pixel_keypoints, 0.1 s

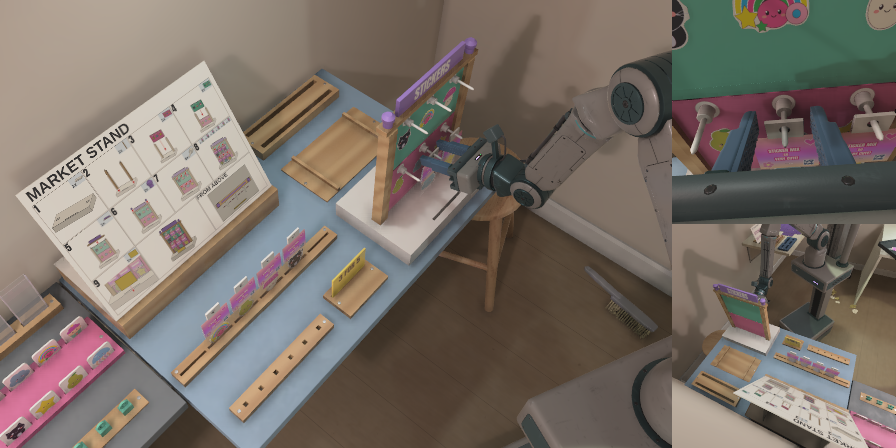R 198 -141 1374, -71 -31 63, 65 -62 43, 44. Base. Camera 1218, 1 -57 -83

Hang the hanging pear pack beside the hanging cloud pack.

R653422497 B500500500
